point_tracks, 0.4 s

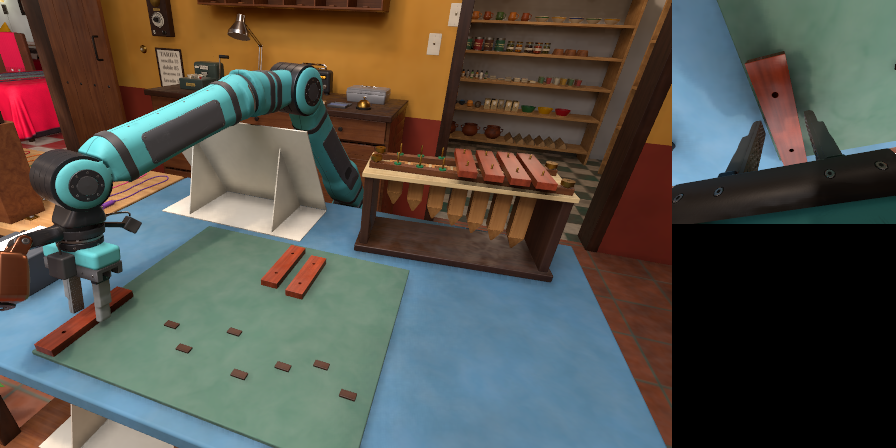R -420 144 624, -10 94 31, 95 18 -26, 48. Base. Camera 1248, 4 -88 -47
0: (80.0, 242.3, 0.587)
1: (73.4, 302.8, 0.633)
2: (104.4, 312.5, 0.615)
base: (0.000, 0.000, 0.000)

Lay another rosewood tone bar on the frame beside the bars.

0: (81.2, 246.6, 0.590)
1: (74.6, 306.5, 0.637)
2: (105.4, 316.3, 0.619)
